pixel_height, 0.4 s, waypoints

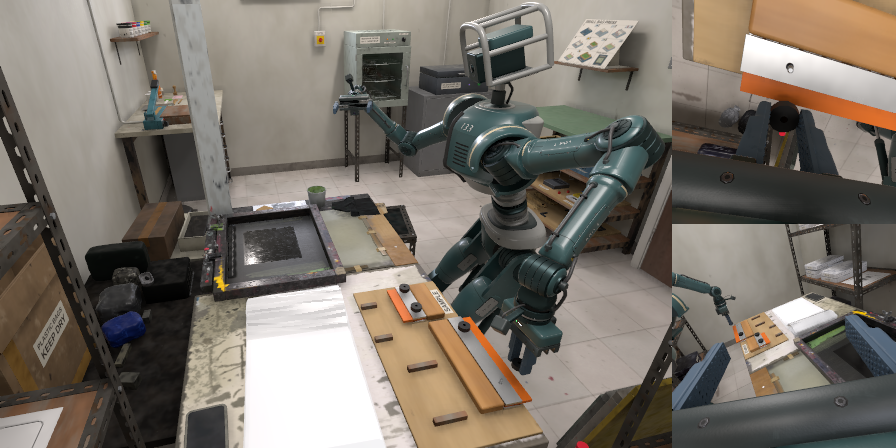R 50 326 1484, -15 7 -99, -99 5 15, 110. L 353 629 586, 0 100 0, -26 0 97, 26. Base. Camera 701, -1 47 88, 100 2 0

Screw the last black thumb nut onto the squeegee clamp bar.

R351109374 L512363070500500500475 B500500500
